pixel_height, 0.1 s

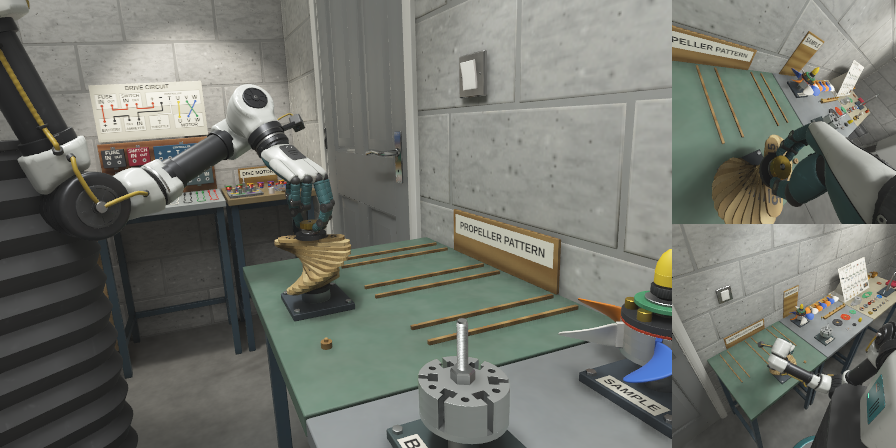R -57 167 760, 0 100 0, 80 0 -60, 29, tips 15 24 124, 24 68 125, 6 68 126, -9 41 57, -22 41 52. Base. Camera 322, -2 22 97, 100 7 0

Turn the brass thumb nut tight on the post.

R309221154500451500507t501496500i500504500m500504499r500500500l501500500 B500500500
